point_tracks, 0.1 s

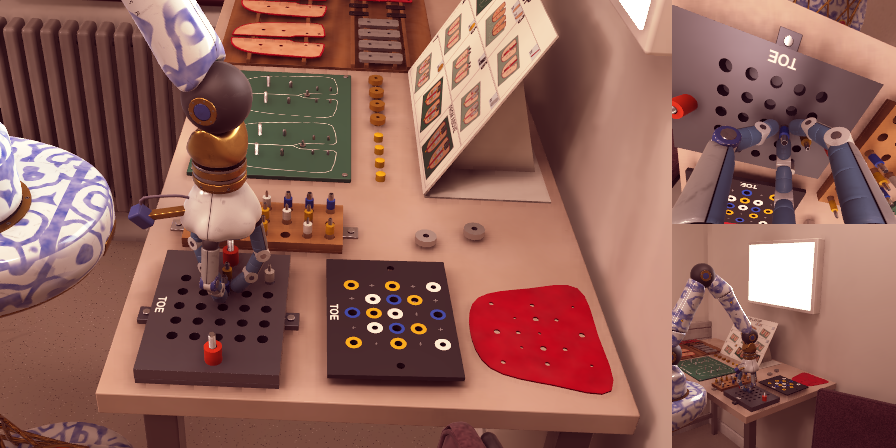R -135 72 1031, -4 81 58, 22 -56 80, 14, tips 0 -15 146, 13 8 146, -13 7 146. Base. Camera 702, 4 -81 -58
0: (220.0, 200.6, 0.962)
1: (218.7, 291.5, 1.018)
2: (227.9, 274.0, 1.045)
3: (0.000, -0.015, 0.146)
4: (0.013, 0.008, 0.146)
5: (-0.013, 0.007, 0.146)
base: (0.000, 0.000, 0.000)

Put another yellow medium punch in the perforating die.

0: (219.6, 189.3, 0.953)
1: (218.0, 282.1, 1.008)
2: (227.8, 263.8, 1.037)
4: (0.014, 0.008, 0.146)
5: (-0.015, 0.008, 0.146)
